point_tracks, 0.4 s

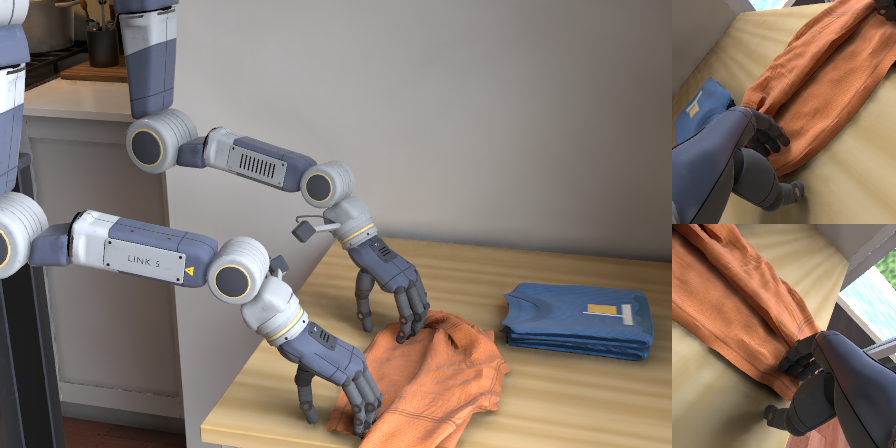R 0 246 1282, 2 93 36, 99 3 -13, 45, tips 15 16 124, 21 77 125, 4 77 125, -12 78 122, -27 80 109. L 75 159 1506, 2 93 36, -82 -19 54, 45, tips 15 -16 124, 21 -77 125, 4 -77 125, -13 -78 121, -27 -80 109. Base. Camera 707, -1 -93 -36
0: (333.3, 331.0, 1.239)
1: (310.2, 412.8, 1.286)
2: (360.6, 415.4, 1.278)
3: (0.015, 0.016, 0.124)
4: (0.021, 0.077, 0.125)
5: (0.004, 0.077, 0.125)
6: (-0.012, 0.078, 0.122)
7: (-0.027, 0.080, 0.109)
10: (384.7, 254.9, 1.463)
11: (366.6, 322.7, 1.524)
12: (403.1, 333.5, 1.488)
13: (0.015, -0.016, 0.124)
14: (0.021, -0.077, 0.125)
15: (0.004, -0.077, 0.125)
16: (-0.013, -0.078, 0.121)
17: (-0.027, -0.080, 0.109)
base: (0.000, 0.000, 0.000)

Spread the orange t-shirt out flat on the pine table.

0: (333.2, 333.2, 1.239)
1: (314.4, 414.9, 1.286)
2: (354.6, 417.2, 1.280)
3: (0.015, 0.022, 0.124)
4: (0.021, 0.069, 0.125)
5: (0.004, 0.070, 0.125)
6: (-0.012, 0.069, 0.122)
7: (-0.027, 0.072, 0.109)
10: (384.6, 256.5, 1.464)
11: (369.9, 325.1, 1.521)
12: (398.2, 333.8, 1.493)
13: (0.015, -0.024, 0.124)
14: (0.021, -0.069, 0.125)
15: (0.004, -0.069, 0.125)
16: (-0.013, -0.069, 0.121)
17: (-0.027, -0.071, 0.109)
